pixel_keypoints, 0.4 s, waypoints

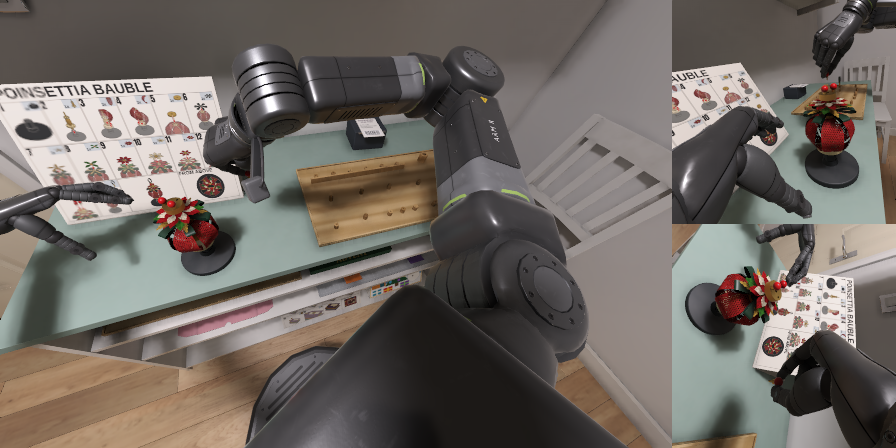R -175 -103 440, 0 15 99, -100 -4 1, 2, tips 15 34 124, 16 58 125, 6 44 70, -10 40 62, -21 40 56. L -436 5 425, 61 41 68, -44 89 -14, 96, tips 15 12 123, 21 -106 124, 4 -106 125, -13 -107 122, -28 -104 102. Base. Head -43 49. Camera 1304, 7 -59 -80

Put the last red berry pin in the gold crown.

R275366340353424380345422385t500504499i501496499m500500500r500500501l500500500 L169455499253543500288462499 B500500500
